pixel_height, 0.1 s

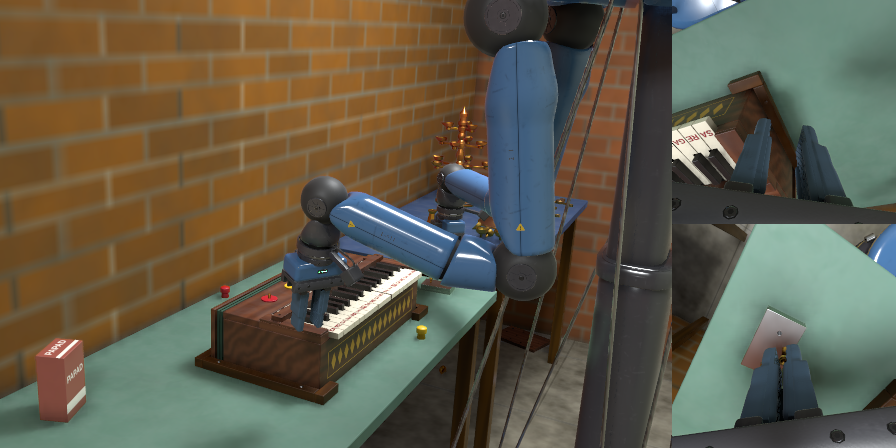R 308 598 1816, 0 100 1, 24 1 -97, 8. L -29 495 1167, -10 98 16, -86 0 -52, 26. Base. Camera 677, 1 27 96, 100 -4 0

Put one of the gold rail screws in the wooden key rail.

R440256102500490500492 L306319182 B500500500
